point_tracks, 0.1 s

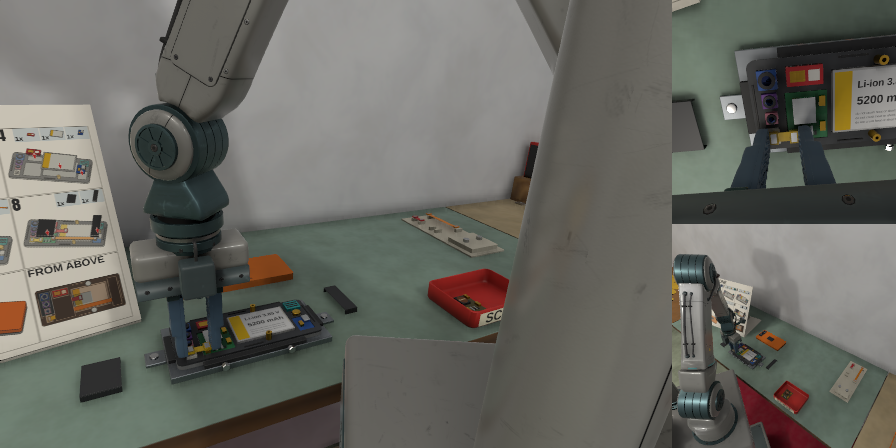R -156 131 473, -4 94 35, 89 -12 44, 25. Base. Camera 325, 5 -94 -34
0: (188.8, 240.7, 0.432)
1: (176.3, 343.8, 0.463)
2: (217.3, 334.0, 0.483)
base: (0.000, 0.000, 0.000)

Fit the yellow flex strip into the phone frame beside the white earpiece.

0: (190.0, 248.3, 0.436)
1: (181.5, 349.0, 0.470)
2: (214.7, 340.8, 0.486)
